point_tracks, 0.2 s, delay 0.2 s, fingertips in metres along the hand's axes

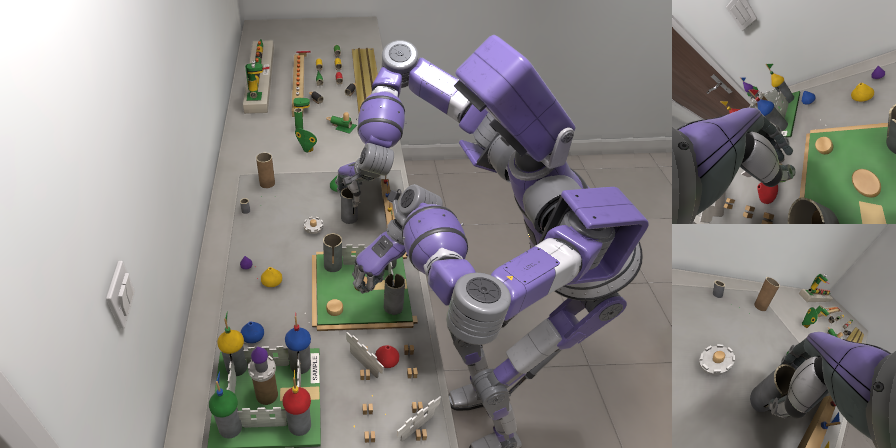R 38 -73 1589, 1 72 69, -48 -60 64, 40, tips 15 18 124, 24 73 125, 7 73 125, -10 43 56. L 77 130 1293, -2 71 70, 82 -39 41, 14, tips 15 -32 124, 24 -61 125, 6 -61 125, -10 -40 66. Base. Camera 1976, -2 -72 -69
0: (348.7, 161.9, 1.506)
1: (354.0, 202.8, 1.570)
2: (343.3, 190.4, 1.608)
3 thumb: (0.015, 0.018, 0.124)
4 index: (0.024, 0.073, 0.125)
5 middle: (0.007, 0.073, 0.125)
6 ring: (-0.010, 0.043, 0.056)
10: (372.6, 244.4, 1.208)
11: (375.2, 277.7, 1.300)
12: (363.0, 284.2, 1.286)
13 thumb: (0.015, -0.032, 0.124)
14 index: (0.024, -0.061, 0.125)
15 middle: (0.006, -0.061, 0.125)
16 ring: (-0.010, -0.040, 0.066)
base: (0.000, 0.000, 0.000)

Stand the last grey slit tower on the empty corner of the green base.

0: (348.4, 160.9, 1.500)
1: (352.6, 200.4, 1.568)
2: (344.3, 191.0, 1.597)
3 thumb: (0.016, 0.034, 0.121)
4 index: (0.023, 0.065, 0.123)
5 middle: (0.006, 0.066, 0.123)
10: (366.9, 265.4, 1.172)
11: (368.4, 297.3, 1.265)
12: (359.3, 307.1, 1.245)
16 ring: (-0.010, -0.041, 0.066)
